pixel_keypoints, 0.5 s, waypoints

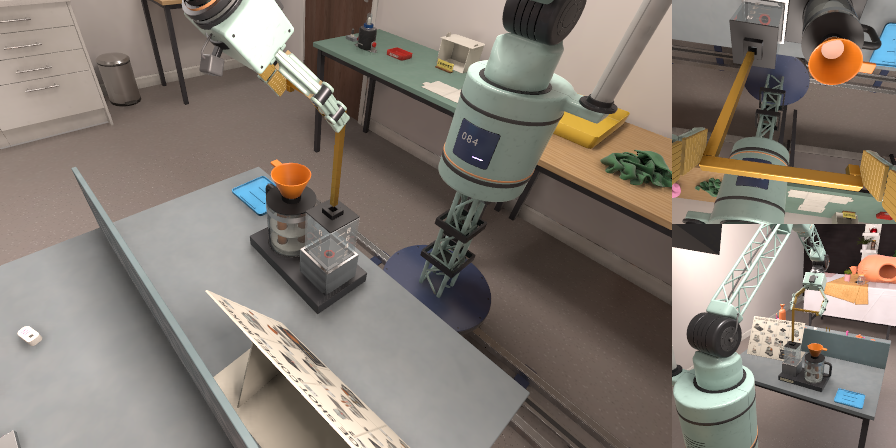R -49 -221 691, 43 30 85, -66 -54 52, 161. Camera 767, 7 -73 -68

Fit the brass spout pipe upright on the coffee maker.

R439361632499435624448378604
